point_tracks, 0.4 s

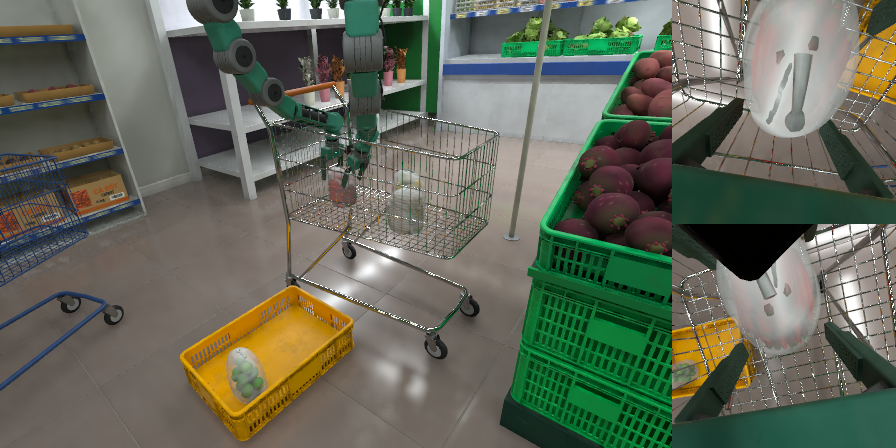R 72 -197 1696, -24 71 66, 66 -38 64, 104. L -18 -238 1763, -1 86 51, -67 37 -64, 104. Base. Camera 1220, -7 -89 -45
0: (358.1, 158.2, 1.617)
1: (342.0, 184.1, 1.656)
2: (359.3, 175.9, 1.736)
10: (331.4, 148.7, 1.702)
11: (322.2, 176.8, 1.723)
12: (339.8, 169.4, 1.803)
base: (0.000, 0.000, 0.000)

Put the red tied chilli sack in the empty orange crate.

0: (356.8, 164.1, 1.634)
1: (340.9, 189.6, 1.674)
2: (358.2, 181.2, 1.753)
10: (333.2, 154.7, 1.709)
11: (324.1, 182.6, 1.730)
12: (341.6, 174.9, 1.810)
